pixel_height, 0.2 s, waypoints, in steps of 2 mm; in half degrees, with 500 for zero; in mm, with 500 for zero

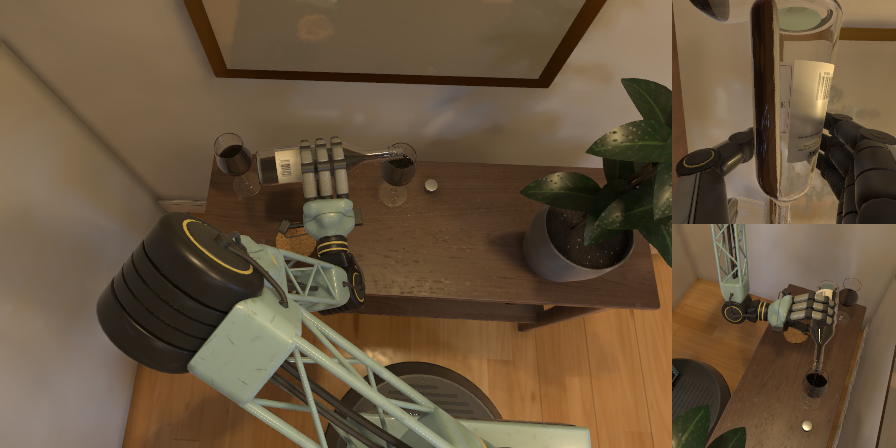R -51 861 448, -13 -1 99, 4 -100 0, 63, tips 0 -41 175, 30 45 178, 0 45 178, -30 45 178. Camera 1858, -2 94 33, 100 2 0

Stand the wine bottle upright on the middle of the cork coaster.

R319159498502500491485t500528492i500484497m500484497r500483497
